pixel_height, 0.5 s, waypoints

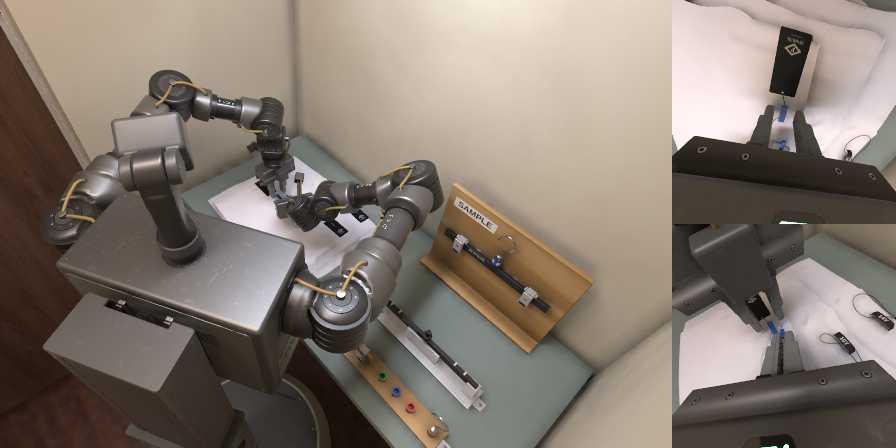R -114 954 889, -29 57 77, 94 0 35, 5. L -151 957 927, 0 100 0, 76 0 65, 28. Base. Camera 1005, 2 77 64, 100 -3 0

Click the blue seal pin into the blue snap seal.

R288199051500500500495 L277193035500501500488 B500500500
